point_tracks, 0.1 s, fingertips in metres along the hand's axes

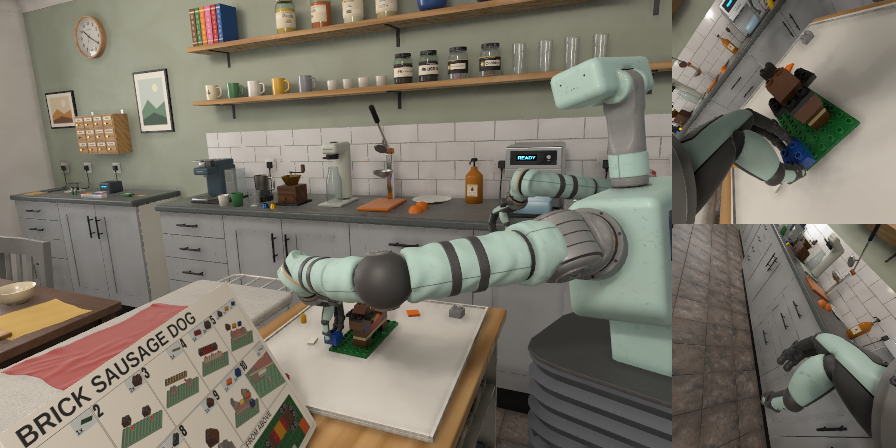R 509 32 1488, 3 97 24, -29 -22 93, 40, tips 13 13 104, 20 66 105, 5 66 105. L -7 249 1096, 6 97 22, -48 22 -85, 26, tips 13 -16 105, 20 -55 106, 5 -56 105. Base. Camera 1385, -6 -97 -22
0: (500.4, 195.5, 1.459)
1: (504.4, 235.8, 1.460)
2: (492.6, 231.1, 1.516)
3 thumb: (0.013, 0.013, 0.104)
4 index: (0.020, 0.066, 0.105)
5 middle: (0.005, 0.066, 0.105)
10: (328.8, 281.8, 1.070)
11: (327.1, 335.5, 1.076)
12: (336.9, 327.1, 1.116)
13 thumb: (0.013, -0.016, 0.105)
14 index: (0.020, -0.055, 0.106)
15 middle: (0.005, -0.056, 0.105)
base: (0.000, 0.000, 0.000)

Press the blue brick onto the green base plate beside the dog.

0: (500.4, 195.5, 1.459)
1: (504.5, 235.8, 1.460)
2: (492.6, 231.1, 1.516)
3 thumb: (0.012, 0.013, 0.104)
10: (331.4, 282.9, 1.075)
11: (331.5, 335.2, 1.087)
12: (337.9, 329.5, 1.115)
13 thumb: (0.015, -0.034, 0.100)
14 index: (0.019, -0.044, 0.103)
15 middle: (0.005, -0.049, 0.102)
base: (0.000, 0.000, -0.001)
